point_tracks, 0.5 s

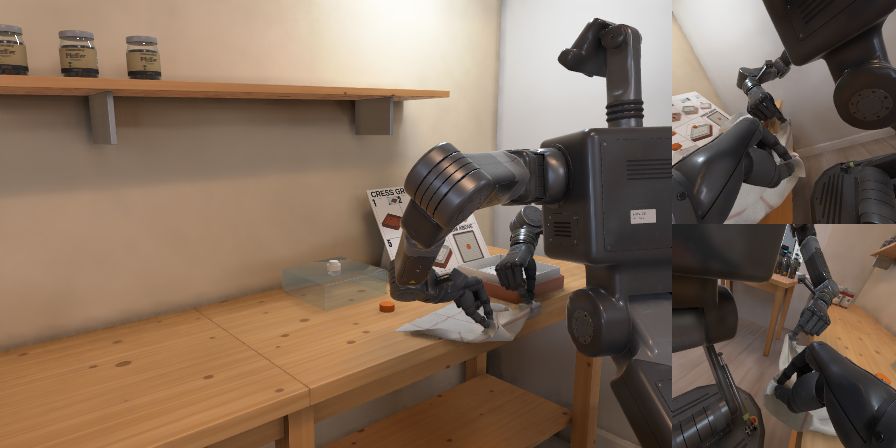R 441 172 1206, 13 96 -26, -76 -7 -64, 0, tips 15 40 123, 17 54 124, 6 45 63, -10 43 56, -22 42 51. L 315 199 1095, 56 80 21, -58 57 -59, 0, tips 15 -38 125, 17 -52 126, 7 -44 67, -10 -41 60, -21 -40 54. Base. Camera 1156, -2 -98 -18
0: (515.6, 247.3, 1.237)
1: (529.2, 297.7, 1.212)
2: (524.6, 297.9, 1.199)
3: (0.015, 0.040, 0.123)
4: (0.017, 0.054, 0.124)
5: (0.006, 0.045, 0.063)
6: (-0.010, 0.043, 0.056)
7: (-0.022, 0.042, 0.051)
10: (456.2, 273.6, 1.069)
11: (483.9, 321.5, 1.089)
12: (487.8, 315.1, 1.101)
13: (0.015, -0.038, 0.125)
14: (0.017, -0.052, 0.126)
15: (0.007, -0.044, 0.067)
16: (-0.010, -0.041, 0.060)
17: (-0.021, -0.040, 0.054)
base: (0.000, 0.000, 0.000)

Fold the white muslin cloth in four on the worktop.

0: (515.6, 247.4, 1.238)
1: (529.1, 297.8, 1.213)
2: (524.5, 297.9, 1.201)
3: (0.016, 0.047, 0.121)
4: (0.018, 0.048, 0.122)
5: (0.006, 0.044, 0.063)
6: (-0.011, 0.044, 0.056)
7: (-0.021, 0.042, 0.051)
10: (456.2, 273.4, 1.069)
11: (483.9, 321.3, 1.089)
12: (487.8, 314.9, 1.100)
13: (0.015, -0.044, 0.123)
14: (0.017, -0.048, 0.123)
15: (0.007, -0.044, 0.068)
17: (-0.021, -0.040, 0.055)
